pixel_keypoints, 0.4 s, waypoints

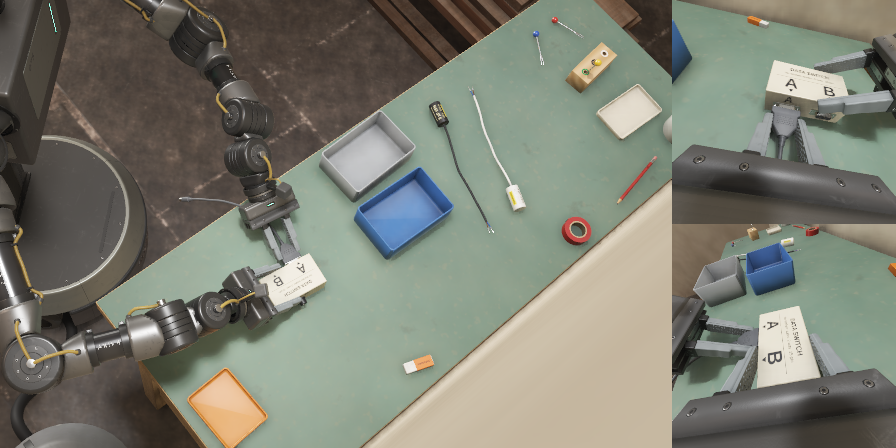R -104 123 1728, 65 -21 73, 53 81 -25, 70. L -103 53 1783, 36 90 25, -84 43 -32, 31. Camera 1680, 15 -39 -91

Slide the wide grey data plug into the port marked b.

R404615500439570499458619499 L422445503439526507447520501
